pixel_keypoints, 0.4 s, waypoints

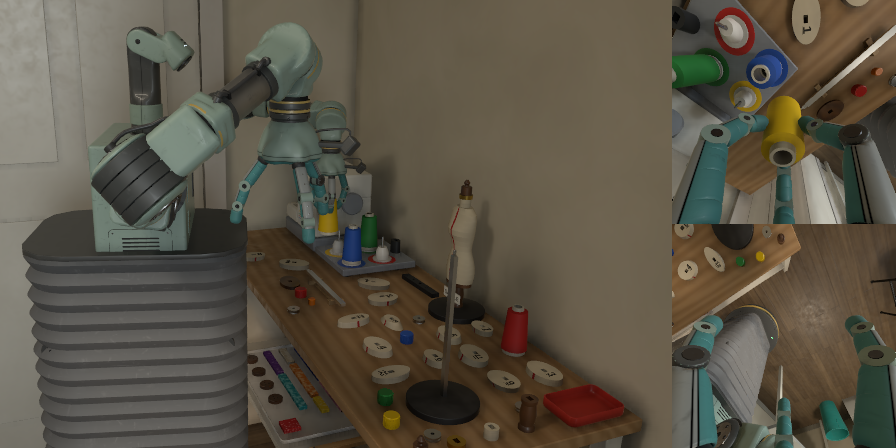R -70 -9 1040, -2 96 29, -60 22 -77, 142, tips 0 -82 147, 71 41 147, -71 41 147. L -19 -50 1878, -3 96 29, 13 29 -95, 40, tips 0 26 146, 24 -14 146, -25 -15 146. Base. Camera 696, 3 -96 -29

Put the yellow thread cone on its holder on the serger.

R453372500i500500500 L505398545504463549503457541t500486494i481511491m518510492 B500500500
